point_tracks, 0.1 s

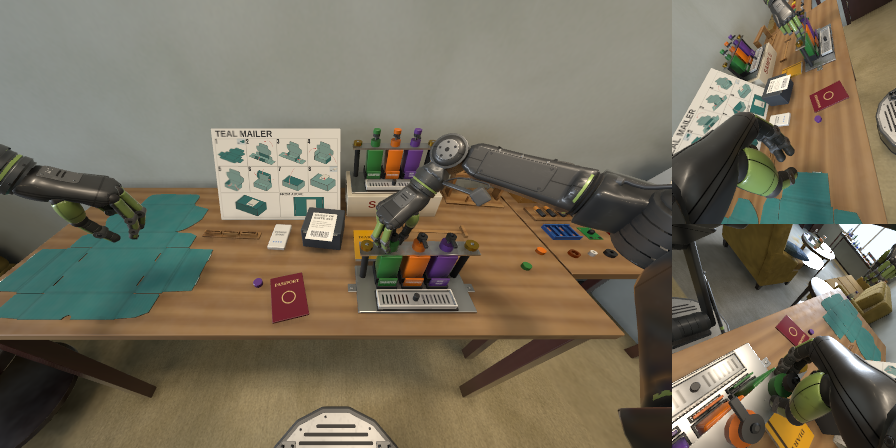R 134 45 529, 0 73 68, -92 27 -29, 23, tips 14 28 124, 25 65 126, 6 66 125, -10 40 60, -21 40 55. L -398 17 418, 0 73 68, -88 32 -34, 14, tips 15 -32 124, 23 -61 126, 7 -61 125, -10 -40 66, -21 -39 59. Base. Head 0 43. Camera 534, 0 -73 -68
0: (401.9, 201.9, 0.447)
1: (399.3, 239.6, 0.535)
2: (383.8, 245.0, 0.523)
3: (0.014, 0.028, 0.124)
4: (0.025, 0.065, 0.126)
5: (0.006, 0.066, 0.125)
6: (-0.010, 0.040, 0.060)
7: (-0.021, 0.040, 0.055)
10: (69.3, 175.9, 0.336)
11: (110.6, 235.2, 0.412)
12: (132.5, 229.1, 0.423)
13: (0.015, -0.032, 0.124)
14: (0.023, -0.061, 0.126)
15: (0.007, -0.061, 0.125)
16: (-0.010, -0.040, 0.066)
17: (-0.021, -0.039, 0.059)
base: (0.000, 0.000, 0.000)
head: (0.000, 0.749)

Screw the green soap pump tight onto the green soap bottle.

0: (402.1, 201.8, 0.446)
1: (397.7, 242.5, 0.528)
2: (385.7, 242.2, 0.528)
3: (0.019, 0.058, 0.113)
4: (0.021, 0.049, 0.120)
5: (0.005, 0.051, 0.119)
6: (-0.010, 0.040, 0.058)
7: (-0.021, 0.040, 0.053)
10: (68.7, 175.6, 0.335)
11: (110.3, 235.0, 0.412)
12: (132.2, 228.9, 0.423)
14: (0.023, -0.062, 0.125)
15: (0.006, -0.061, 0.124)
head: (0.002, 0.749)
